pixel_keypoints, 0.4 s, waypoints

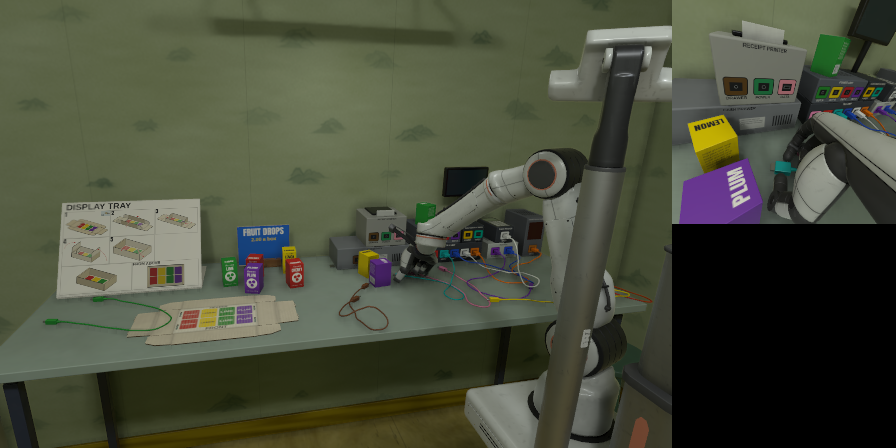R 224 188 1438, -37 80 46, 43 -29 85, 14, tips 26 42 154, 25 90 157, 9 63 92, -14 58 82, -32 59 74. Base. Camera 1391, 1 -96 -27

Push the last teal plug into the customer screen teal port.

R579541499561584496565576503t498496501i500501500m499499512r500498507l501498507 B500500500
